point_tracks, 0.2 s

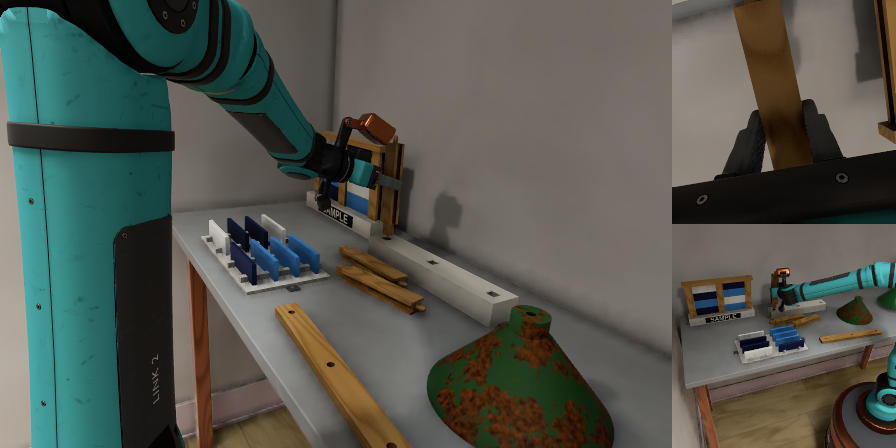R 116 -89 966, 81 19 56, -50 -28 82, 34. Base. Camera 371, 5 -95 -30
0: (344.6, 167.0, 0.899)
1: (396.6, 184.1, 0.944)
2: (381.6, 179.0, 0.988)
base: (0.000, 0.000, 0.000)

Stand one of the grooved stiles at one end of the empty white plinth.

0: (344.2, 172.0, 0.903)
1: (394.7, 188.5, 0.951)
2: (382.6, 184.0, 0.987)
